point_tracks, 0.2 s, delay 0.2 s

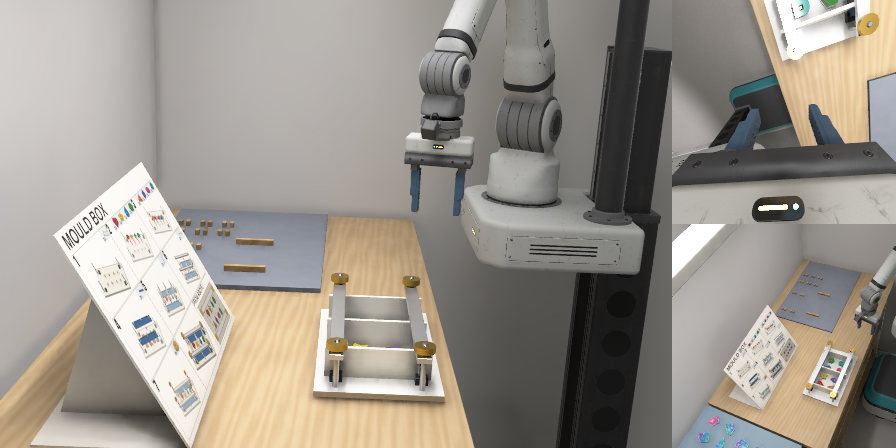R 171 -31 1438, -3 96 26, -97 -10 22, 60. Base. Camera 537, 4 -96 -27
0: (439.7, 135.6, 1.407)
1: (458.5, 207.3, 1.429)
2: (411.9, 203.1, 1.447)
base: (0.000, 0.000, 0.000)

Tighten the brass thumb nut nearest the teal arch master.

done
